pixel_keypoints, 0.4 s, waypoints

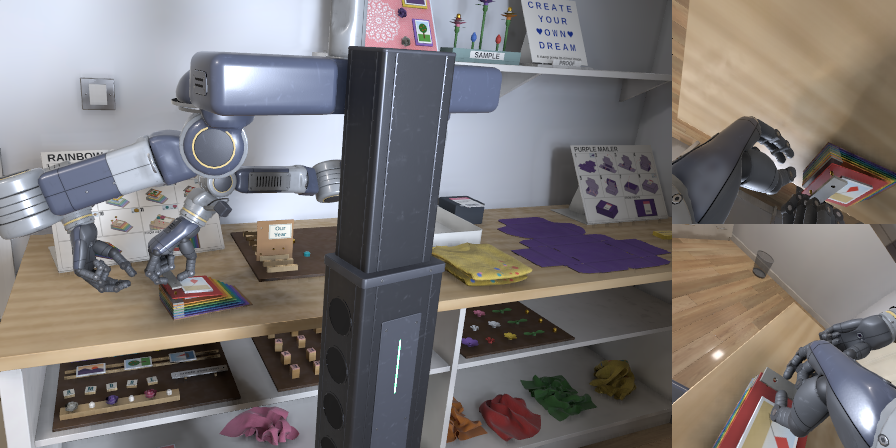R -341 124 1153, -1 96 27, -84 14 -52, 8, tips 17 30 107, 18 63 108, 6 44 65, -10 41 59, -21 40 53. L -439 112 1156, 86 50 10, 50 -87 -1, 10, tips 15 -34 125, 23 -59 125, 6 -59 125, -10 -40 65, -22 -40 59. Base. Camera 556, 6 -95 -30

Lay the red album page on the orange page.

R335518508342599504333601508t500502499i501495497m500501500r499501499l500501499 L239536500t500500500i500500500m500500500r500500500l500500500 B500500500
